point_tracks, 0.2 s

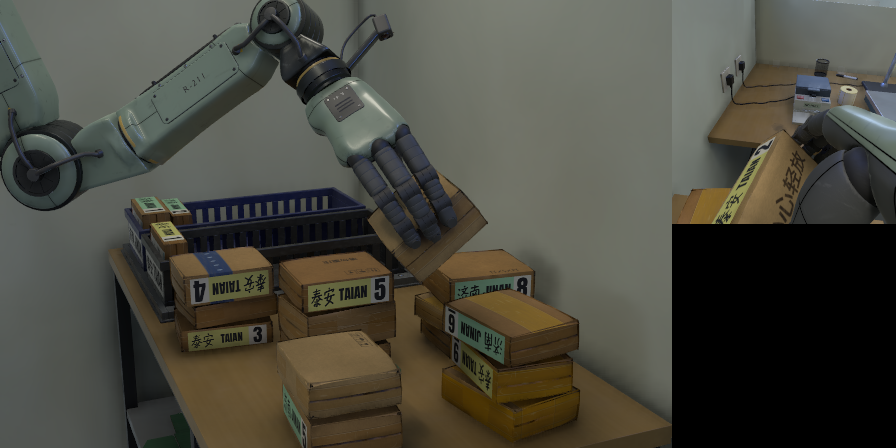R 97 -23 1015, 51 80 32, 17 27 -95, 115, tips 19 -22 142, 27 135 143, 5 133 146, -16 133 141. Base. Camera 521, -1 -96 -27
0: (368.3, 112.6, 0.977)
1: (406.4, 188.9, 1.079)
2: (438.2, 218.4, 0.950)
3: (0.019, -0.022, 0.142)
4: (0.027, 0.135, 0.143)
5: (0.005, 0.133, 0.146)
6: (-0.016, 0.133, 0.141)
base: (0.000, 0.000, 0.000)

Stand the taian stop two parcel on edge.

0: (371.7, 128.4, 0.993)
1: (435.5, 188.3, 1.086)
2: (458.7, 216.9, 0.956)
3: (0.017, -0.012, 0.145)
4: (0.027, 0.128, 0.145)
5: (0.006, 0.125, 0.147)
6: (-0.016, 0.129, 0.142)
